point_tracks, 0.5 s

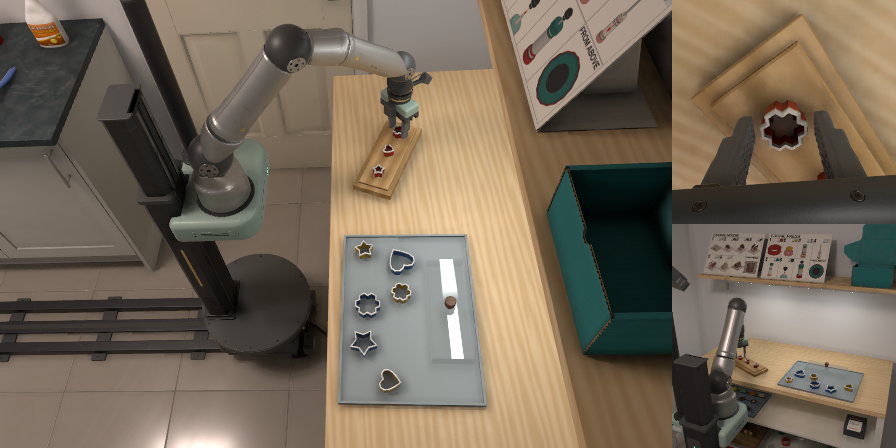R 182 -277 1580, 7 57 82, 59 64 -49, 45. Camera 2087, -7 -57 -82
0: (398.7, 96.3, 1.482)
1: (390.4, 121.6, 1.596)
2: (404.8, 133.9, 1.564)

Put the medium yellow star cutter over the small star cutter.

0: (398.6, 94.4, 1.471)
1: (388.3, 118.2, 1.590)
2: (406.8, 134.1, 1.549)
